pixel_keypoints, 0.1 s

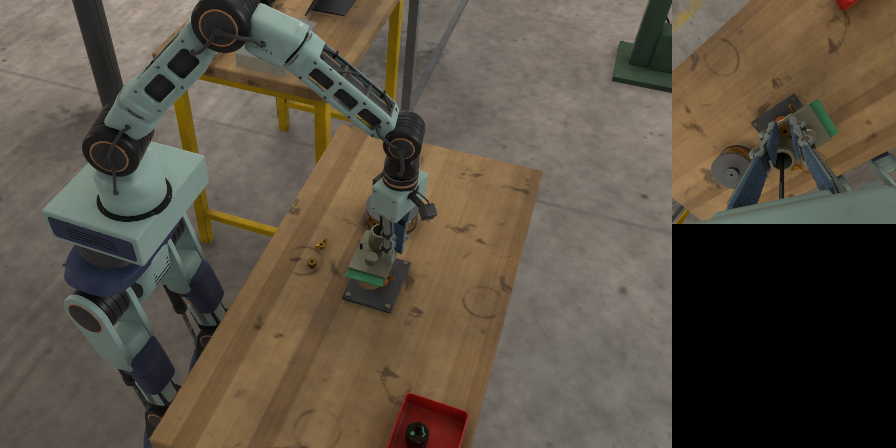R 114 47 1404, -1 70 71, -65 54 -54, 20. Base. Camera 1185, 0 -70 -71

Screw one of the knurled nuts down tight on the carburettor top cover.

R559470499559532495551538505 B500500500
